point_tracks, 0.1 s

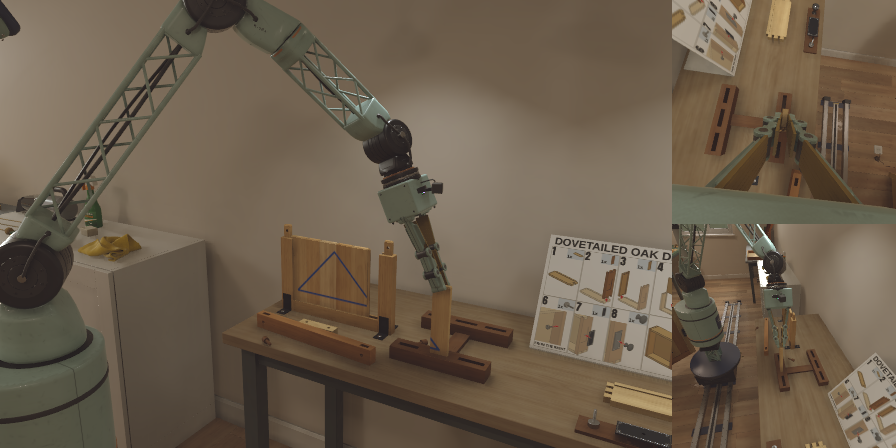R 235 130 1297, 35 94 3, -51 22 -83, 11. Base. Camera 673, 0 -97 -26
0: (419.3, 230.6, 1.293)
1: (439.8, 277.5, 1.310)
2: (434.8, 281.6, 1.284)
base: (0.000, 0.000, 0.000)

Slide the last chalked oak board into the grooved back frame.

0: (419.5, 227.5, 1.291)
1: (439.1, 275.2, 1.303)
2: (435.9, 277.8, 1.287)
